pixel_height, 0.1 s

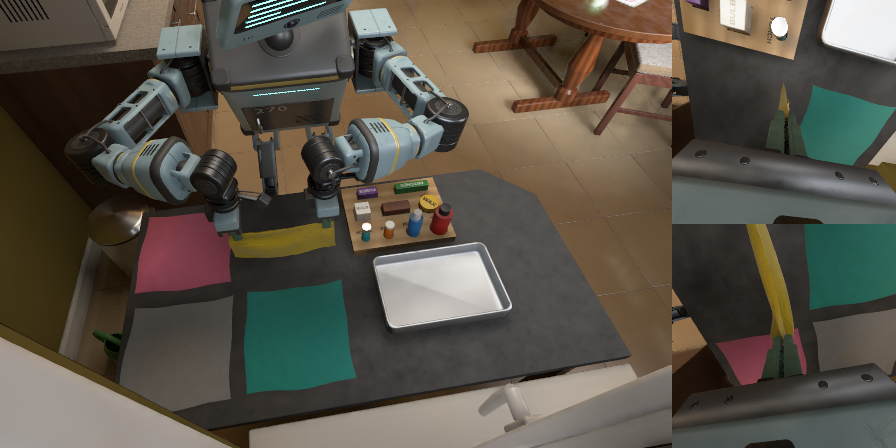R -244 752 511, -1 100 0, 16 0 -99, 3. L -34 753 546, 0 100 0, 15 0 -99, 3. Base. Camera 925, -1 81 58, 100 1 0

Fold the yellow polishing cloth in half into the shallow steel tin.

R235240181499500500501 L327227181500500500501 B500500500
